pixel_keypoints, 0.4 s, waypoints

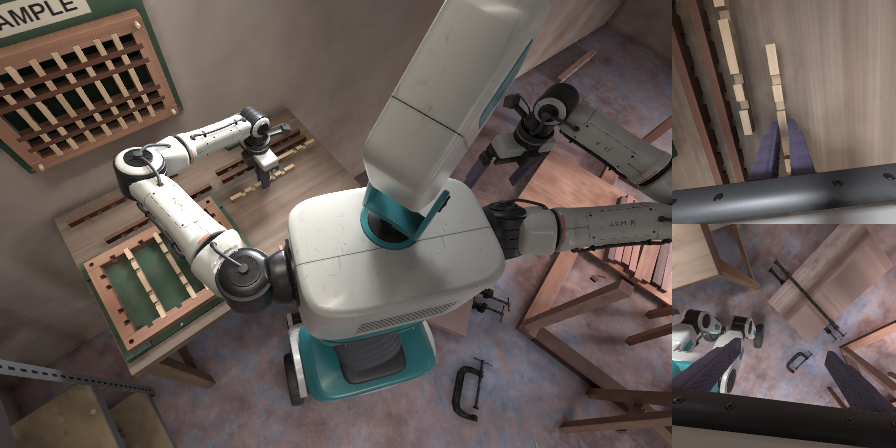R 391 -102 884, -9 47 88, 97 -17 19, 128. L -226 -132 1092, -9 47 88, 62 72 -32, 12. Base. Camera 1729, 9 -48 -87

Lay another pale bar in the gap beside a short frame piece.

R678392500 L423396493429437496425431492 B500500500
